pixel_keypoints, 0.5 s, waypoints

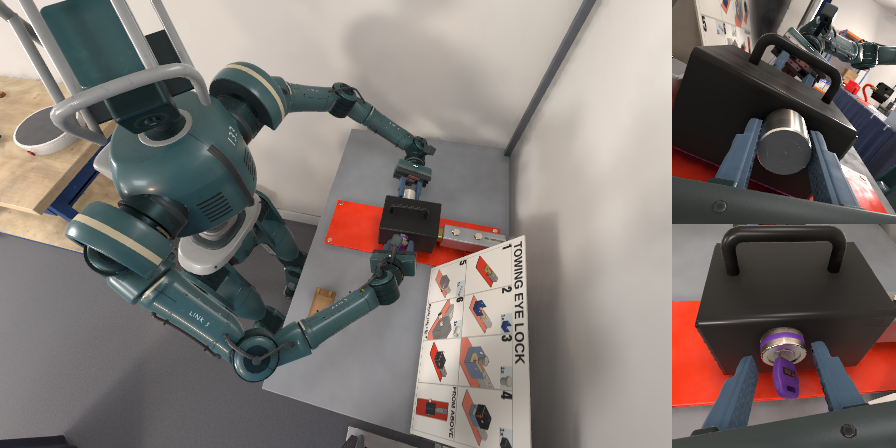R 179 59 892, 34 -41 85, 93 3 -36, 48. L 222 -82 977, -24 84 -49, -95 -30 -4, 39. Base. Camera 893, -7 -52 -85

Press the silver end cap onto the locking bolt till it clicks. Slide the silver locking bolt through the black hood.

R549582523551537507573535492 L576415500568456500573460501 B500500500
